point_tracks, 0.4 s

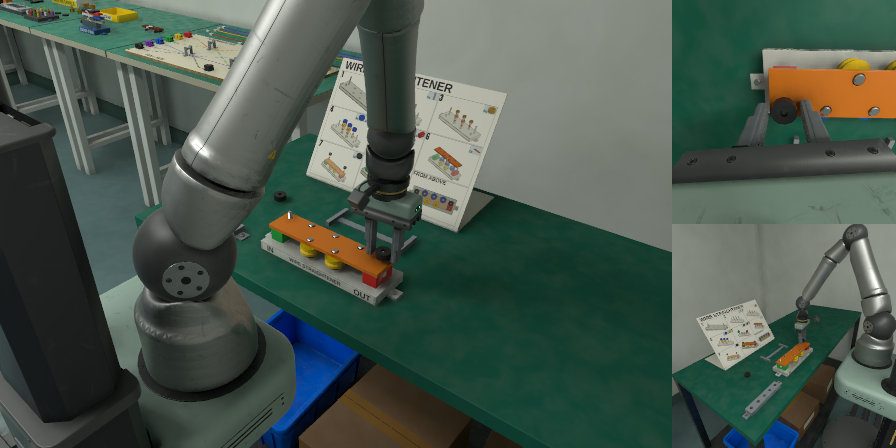R 85 48 953, -1 84 53, -85 -29 44, 38. Base. Camera 627, 1 -84 -54
0: (386.6, 190.9, 0.889)
1: (397.1, 255.1, 0.940)
2: (368.2, 244.9, 0.966)
base: (0.000, 0.000, 0.000)

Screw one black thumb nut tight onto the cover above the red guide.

0: (386.5, 191.0, 0.888)
1: (387.3, 251.9, 0.948)
2: (377.5, 248.3, 0.957)
